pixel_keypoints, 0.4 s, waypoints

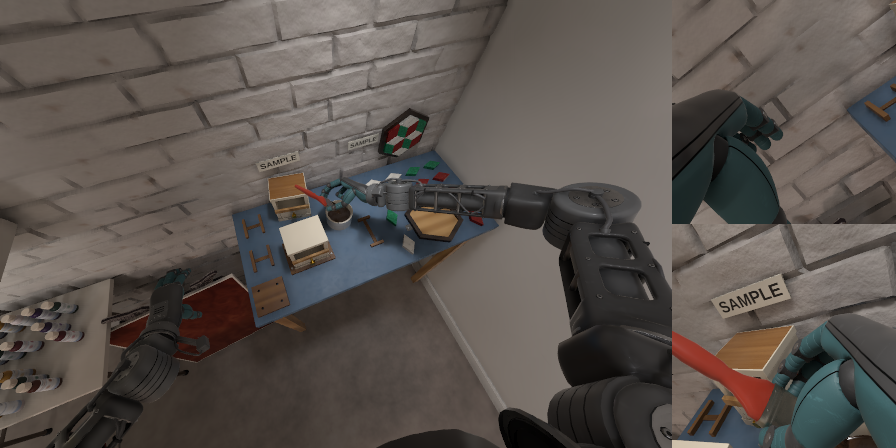R -26 -70 712, -80 51 33, -36 -84 42, 33, tips 16 23 124, 24 71 125, 6 70 125, -10 43 56. L -381 183 591, -15 13 98, 34 94 -7, 96, tips 15 12 123, 21 -106 124, 4 -106 125, -12 -107 122. Camera 738, 0 -48 -88

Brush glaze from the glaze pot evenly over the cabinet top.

R511418359482466388477450382t503533488i498483495m499484494r500500500 L329616500362633500349570501t500500500m500500500r500500500
